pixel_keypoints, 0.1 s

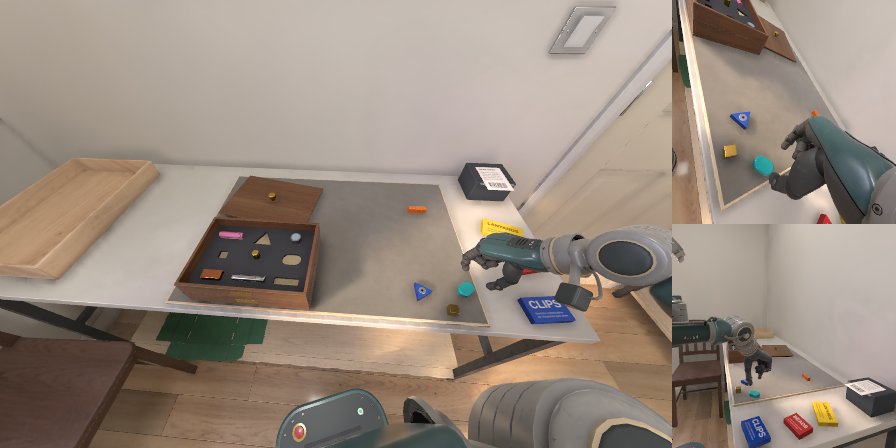R 307 110 481, 0 66 75, -61 -60 52, 25, tips 15 19 124, 15 74 126, 6 44 74, -10 40 66, -21 39 60. Base. Head -14 49. Camera 515, 0 -66 -75

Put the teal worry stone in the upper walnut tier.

R673527506649586509632567501t500501500i500500500m500500500r500500500l500500500 B500500500 E501500
